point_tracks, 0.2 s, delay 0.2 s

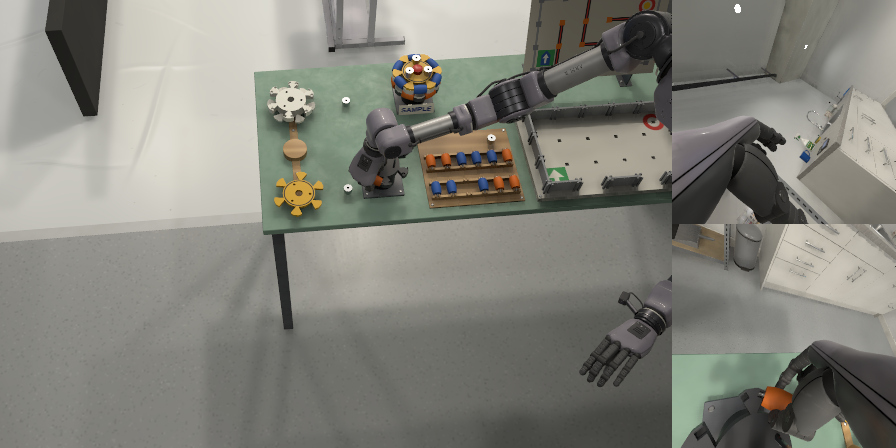R 104 -124 2010, 15 15 98, -54 84 -5, 13, tips 15 26 124, 22 63 126, 5 45 64, -12 42 57, -28 40 52. L 553 312 1522, -45 86 24, 63 12 77, 96, tips 15 12 123, 26 -105 124, 5 -106 125, -16 -106 122, -40 -102 103. Base. Camera 2556, 1 -51 -86
0: (367.5, 168.9, 1.893)
1: (375.4, 173.7, 2.011)
2: (369.1, 183.6, 2.009)
3: (0.015, 0.026, 0.124)
4: (0.022, 0.063, 0.126)
5: (0.005, 0.045, 0.064)
6: (-0.012, 0.042, 0.057)
7: (-0.028, 0.040, 0.052)
10: (628.6, 323.9, 1.494)
11: (606.8, 370.0, 1.567)
12: (587.6, 372.2, 1.478)
13: (0.015, 0.012, 0.123)
14: (0.026, -0.105, 0.124)
15: (0.005, -0.106, 0.125)
16: (-0.016, -0.106, 0.122)
17: (-0.040, -0.102, 0.103)
base: (0.000, 0.000, 0.000)

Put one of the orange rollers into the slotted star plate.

0: (367.7, 169.5, 1.896)
1: (374.4, 176.1, 2.013)
2: (370.5, 182.2, 2.012)
3: (0.017, 0.041, 0.121)
4: (0.021, 0.051, 0.122)
6: (-0.012, 0.043, 0.057)
7: (-0.027, 0.040, 0.052)
10: (628.8, 323.9, 1.494)
11: (607.0, 370.0, 1.567)
12: (587.8, 372.2, 1.478)
